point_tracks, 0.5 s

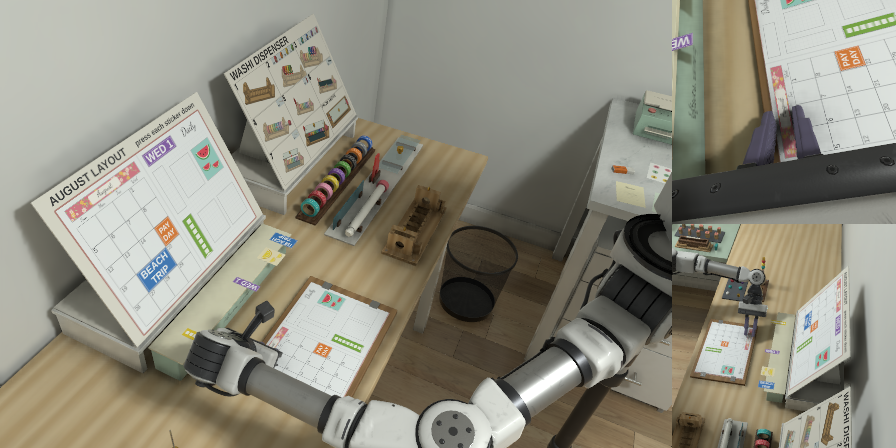R -130 235 1066, 24 17 95, 90 33 -29, 20. Camera 908, 7 -76 -65
0: (238.4, 352.5, 0.951)
1: (255.3, 345.6, 1.072)
2: (273.9, 354.1, 1.060)

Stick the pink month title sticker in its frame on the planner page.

0: (241.4, 345.4, 0.953)
1: (259.8, 340.1, 1.072)
2: (274.6, 346.8, 1.063)
